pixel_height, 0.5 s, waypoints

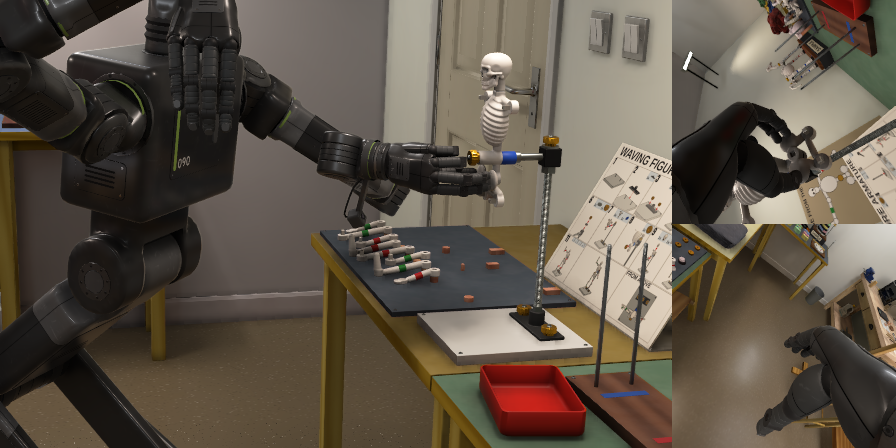R -124 190 1205, 0 100 0, 9 0 -100, 96, tips 15 -12 123, 21 106 124, 4 106 125, -13 107 122, -28 104 102. L 230 354 1672, 98 0 21, -21 -1 98, 46, tips 15 -16 124, 24 -77 125, 6 -77 125, -9 -40 66, -21 -39 60. Base. Camera 617, 1 25 97, 100 -3 0

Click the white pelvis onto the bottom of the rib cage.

R218111428500500500500 L478176264500500500499t500499500i500500500m501499500l500500500 B500500500
